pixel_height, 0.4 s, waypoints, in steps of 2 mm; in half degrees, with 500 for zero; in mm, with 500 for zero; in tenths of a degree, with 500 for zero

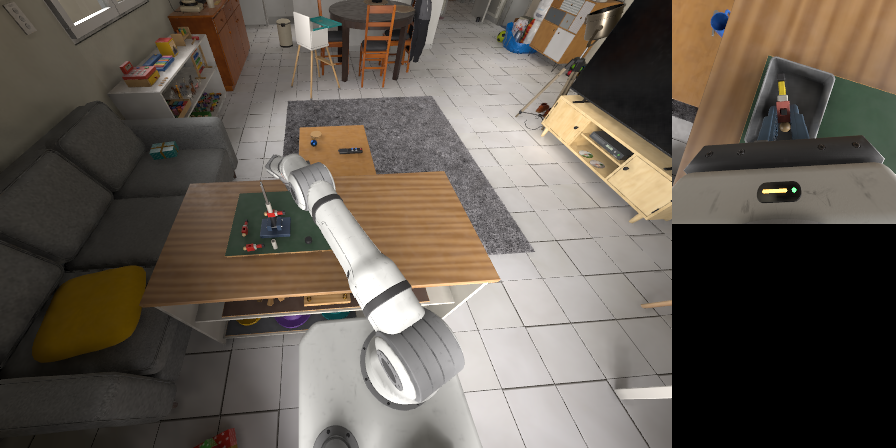R -121 777 760, 44 87 22, 45 0 -89, 16. Base. Camera 1580, 0 80 60, 100 0 0

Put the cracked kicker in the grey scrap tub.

R308195394500500500492 B500500500
